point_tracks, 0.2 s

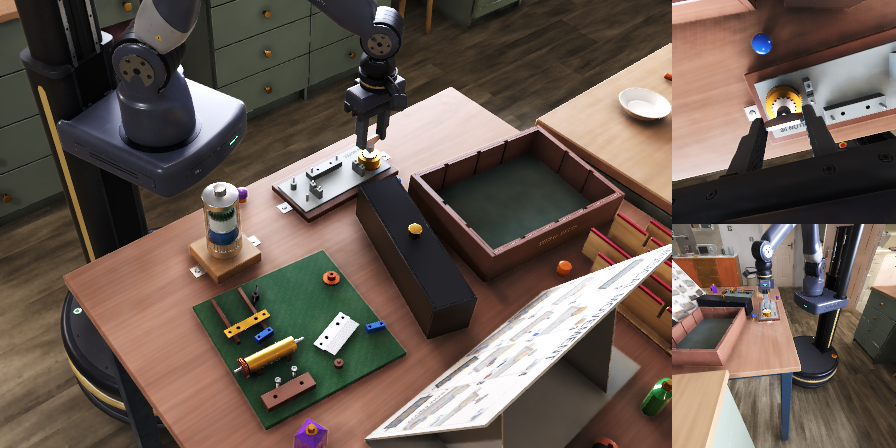R 68 -167 1317, -5 70 71, -77 43 -48, 40. Base. Camera 1745, 5 -70 -72
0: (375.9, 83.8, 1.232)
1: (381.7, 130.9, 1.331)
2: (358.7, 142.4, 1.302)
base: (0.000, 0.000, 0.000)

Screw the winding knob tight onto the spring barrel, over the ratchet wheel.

0: (375.6, 85.4, 1.234)
1: (379.7, 133.2, 1.331)
2: (360.3, 142.9, 1.307)
